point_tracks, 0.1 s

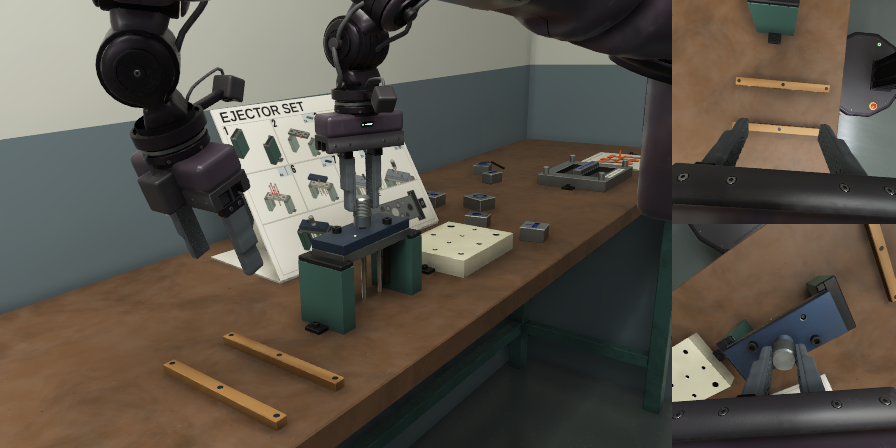R 35 -33 869, 4 96 29, -91 15 -38, 24. L -117 29 656, 25 82 52, 76 16 -63, 75. Base. Camera 375, -4 -96 -29
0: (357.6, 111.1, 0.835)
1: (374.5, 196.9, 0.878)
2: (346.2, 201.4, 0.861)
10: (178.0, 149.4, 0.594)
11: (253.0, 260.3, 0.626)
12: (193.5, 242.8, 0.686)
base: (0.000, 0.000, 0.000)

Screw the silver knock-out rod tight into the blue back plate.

0: (357.9, 110.9, 0.835)
1: (367.3, 198.4, 0.870)
2: (352.7, 199.4, 0.868)
10: (177.8, 149.4, 0.594)
11: (252.8, 260.4, 0.626)
12: (193.4, 242.9, 0.686)
